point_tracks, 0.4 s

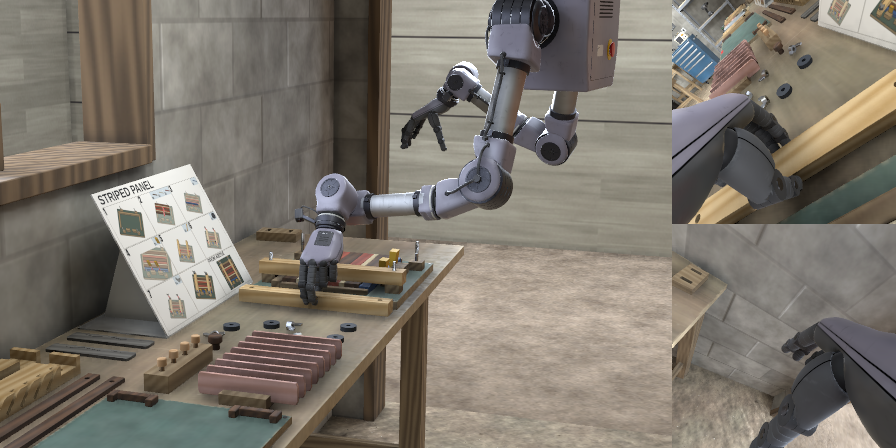R 246 -220 2869, -1 98 20, -88 -10 46, 96, tips 15 -12 123, 26 105 124, 5 106 125, -16 106 122, -40 102 103. L -46 148 2111, -1 98 20, 31 -19 93, 30, tips 15 -24 124, 22 -69 125, 5 -69 125, -11 -41 62, -27 -38 56. Base. Camera 597, 1 -98 -20
0: (423.9, 101.7, 2.845)
1: (442.2, 146.0, 2.843)
2: (404.0, 143.4, 2.896)
3: (0.015, -0.012, 0.123)
4: (0.026, 0.105, 0.124)
5: (0.005, 0.106, 0.125)
6: (-0.016, 0.106, 0.122)
7: (-0.040, 0.102, 0.103)
10: (312.7, 237.7, 2.087)
11: (316.5, 291.5, 2.134)
12: (308.6, 297.7, 2.088)
13: (0.015, -0.024, 0.124)
14: (0.022, -0.069, 0.125)
15: (0.005, -0.069, 0.125)
16: (-0.011, -0.041, 0.062)
17: (-0.027, -0.038, 0.056)
base: (0.000, 0.000, 0.000)

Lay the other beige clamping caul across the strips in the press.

0: (423.9, 101.8, 2.845)
1: (442.2, 146.1, 2.843)
2: (403.9, 143.4, 2.895)
10: (314.1, 197.8, 2.076)
11: (317.0, 253.5, 2.117)
12: (310.4, 257.2, 2.084)
13: (0.019, -0.060, 0.110)
14: (0.020, -0.050, 0.119)
15: (0.005, -0.050, 0.117)
16: (-0.011, -0.042, 0.058)
17: (-0.027, -0.038, 0.053)
